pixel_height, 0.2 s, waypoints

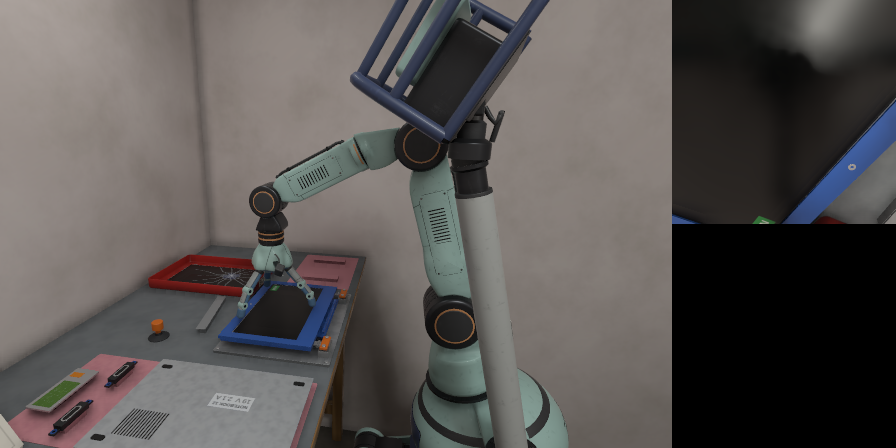R -145 409 804, 1 100 0, -98 1 17, 142, tips 0 -95 139, 82 47 139, -83 48 139. Base. Camera 435, 0 26 97, 100 -2 0

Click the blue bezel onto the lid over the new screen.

R273298030t500512508i489494508m512493508
